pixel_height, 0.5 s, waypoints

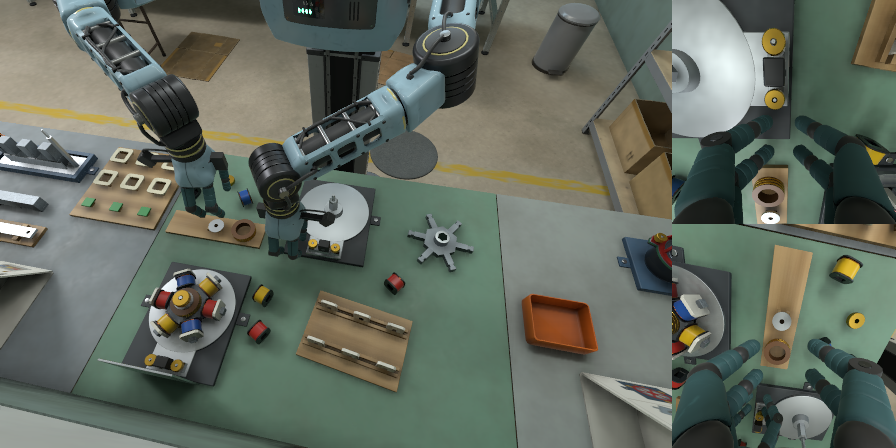R -241 532 390, 0 100 0, 0 0 100, 48, tips 19 -32 131, 19 32 131, -19 32 131, -19 -32 131. L -90 604 330, 0 100 1, -19 1 -98, 22, tips 18 19 131, 19 -19 131, -19 -19 131, -19 18 131. Base. Camera 647, 0 85 53, 100 0 0

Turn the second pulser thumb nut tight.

R215198115501501500501t500500500i500500500m500500500r500500500 L294234043500500501501t500500500i500501500m500500500r500500500 B500500500
